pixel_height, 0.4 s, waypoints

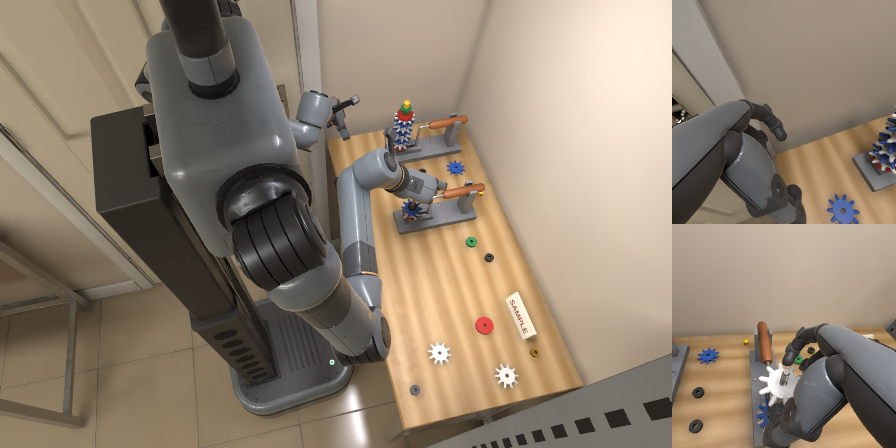R 186 939 628, 5 89 45, 95 9 -30, 30, tips 18 15 109, 27 78 109, 6 45 64, -14 43 56. L 5 960 843, 41 91 0, 26 -11 -96, 36, tips 17 -10 113, 27 -82 114, 6 -43 75, -13 -40 67. Base. Camera 1129, -1 87 49, 100 2 0

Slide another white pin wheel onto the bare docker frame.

R412202111500499501485t502509498i499489497m500500500r500500500 L343126169500500500499t500500500i500500500m500500500r500500500 B500500500
